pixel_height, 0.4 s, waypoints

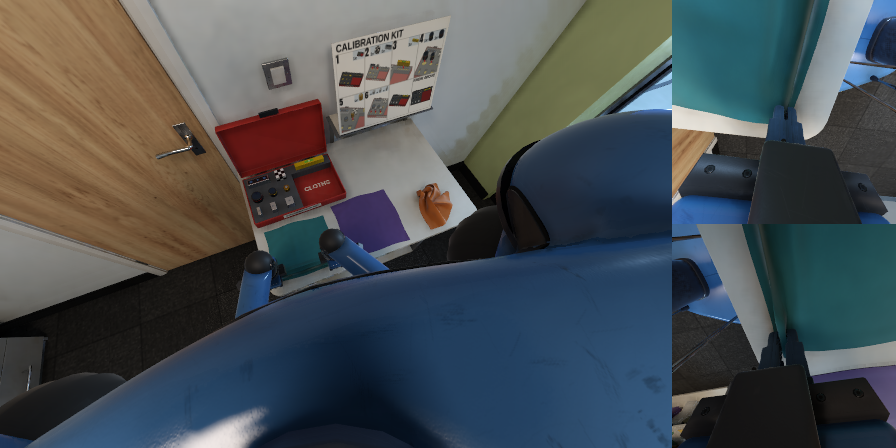R -13 851 226, 0 100 0, -33 -1 94, 10. L -211 851 160, 0 100 0, 33 0 -95, 3. Base. Head -22 66. Camera 864, 0 91 41, 100 0 0

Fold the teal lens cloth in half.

R332260016500500500497 L277278016500500500501 B500500500
